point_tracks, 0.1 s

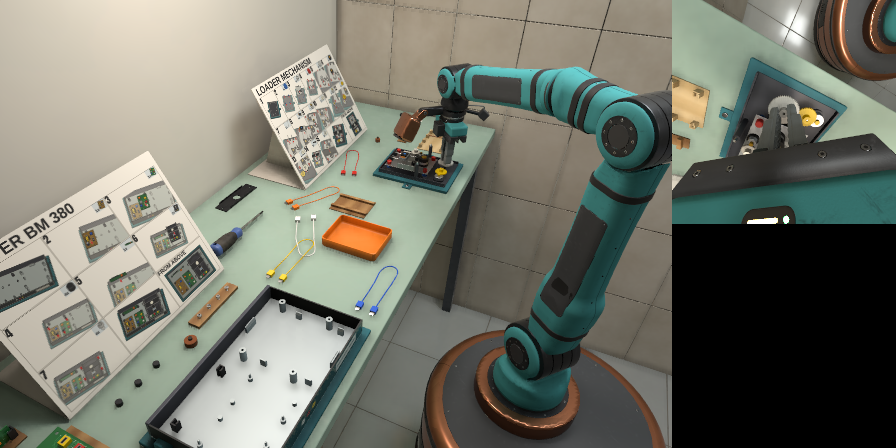R 312 -187 1454, 0 81 59, 23 58 -78, 11. Base. Camera 1613, 0 -81 -59
0: (450.9, 117.8, 1.383)
1: (443.0, 154.4, 1.466)
2: (447.3, 159.6, 1.442)
base: (0.000, 0.000, 0.000)

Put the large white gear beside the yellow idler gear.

0: (450.2, 121.4, 1.389)
1: (442.6, 158.0, 1.471)
2: (446.5, 162.7, 1.449)
